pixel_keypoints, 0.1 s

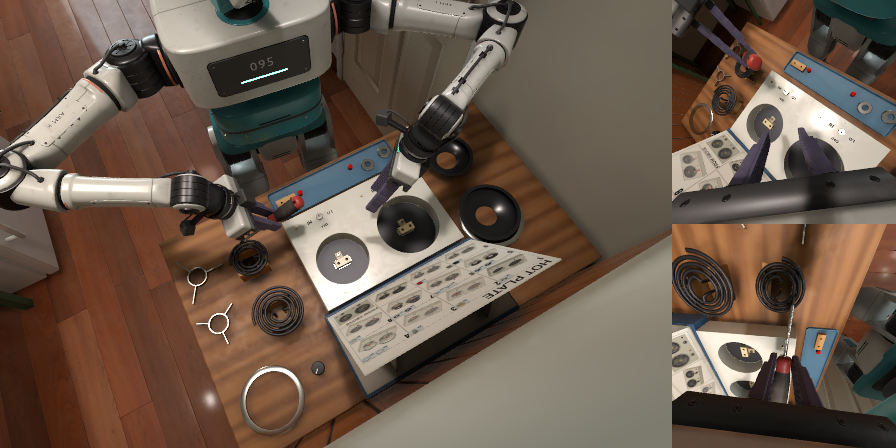R -152 -10 939, 43 18 88, -39 -85 36, 26. L 89 -62 898, -37 49 79, 24 -77 59, 52. Base. Camera 1809, -1 -38 -93

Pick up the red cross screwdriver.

R418483476457504473451482471 L557399464524432457525470457 B500500500
